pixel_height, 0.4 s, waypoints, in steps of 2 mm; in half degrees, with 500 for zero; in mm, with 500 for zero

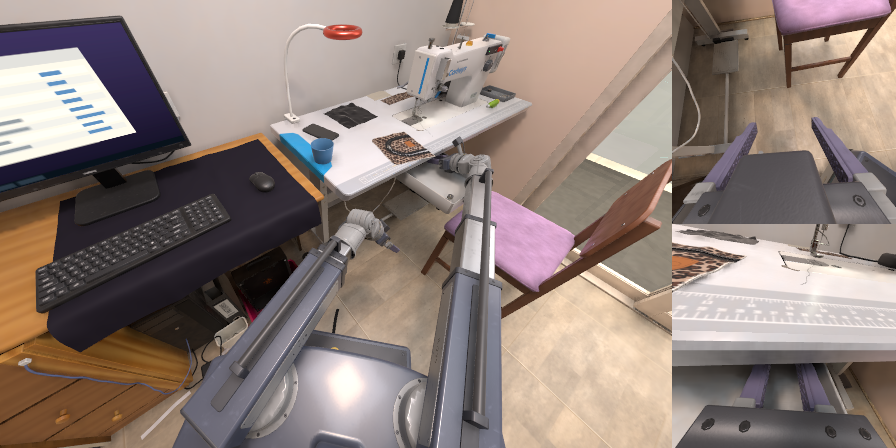R 402 555 844, -38 41 83, 89 -6 44, 30. L 185 651 471, 49 81 31, 54 0 -84, 80. Camera 1230, 0 76 65, 100 0 0

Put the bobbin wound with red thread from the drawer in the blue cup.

R425155337500501499500 L387240290
